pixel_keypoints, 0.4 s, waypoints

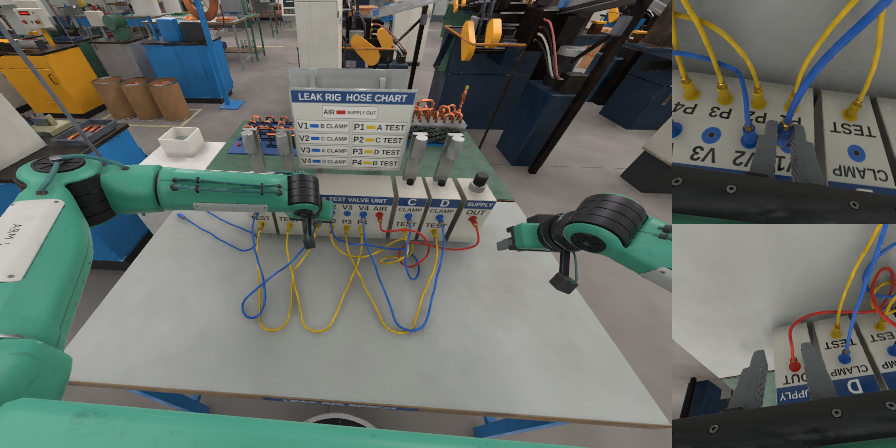R 410 52 576, 3 25 97, -100 -4 5, 34. L -58 -9 716, 6 25 97, -99 -8 8, 14. Base. Camera 1460, 0 -70 -71

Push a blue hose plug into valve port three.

R715516500 L506478507504496505510498507 B500500500
